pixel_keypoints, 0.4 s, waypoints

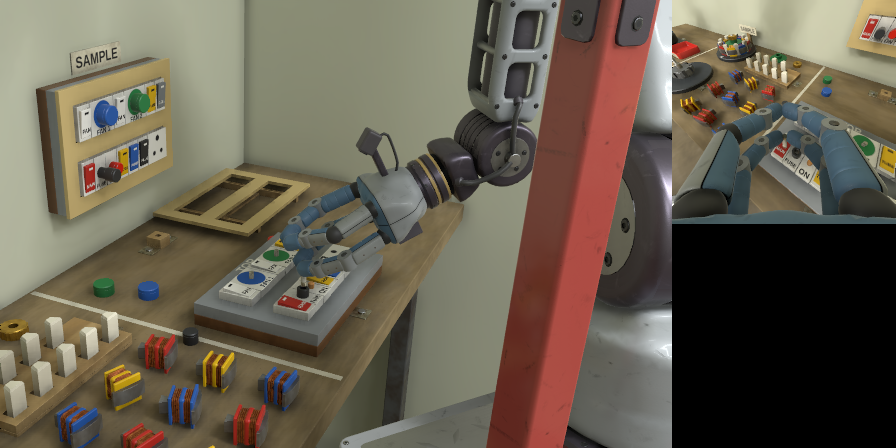R -40 29 861, -88 47 -3, -24 -40 88, 0, tips 18 -8 147, 18 5 147, -18 10 147, -18 -9 147. Base. Camera 1265, 5 -91 -40

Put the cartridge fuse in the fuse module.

R555468502464550502461538502t500502498i500496498m500495498r500506498 B500500500
